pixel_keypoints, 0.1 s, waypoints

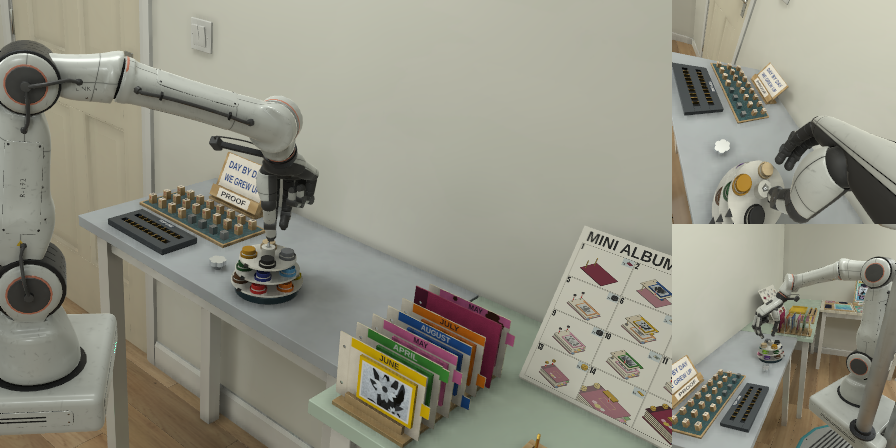R -127 3 1585, -7 91 40, 16 -38 91, 40, tips 21 35 177, 34 96 178, 9 97 178, -14 59 83, -31 57 76. Base. Camera 1595, 8 -91 -40

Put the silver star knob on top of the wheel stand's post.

R422412511418502509422483513t500496500i500504500m500504500r500498507l500499503 B500500500
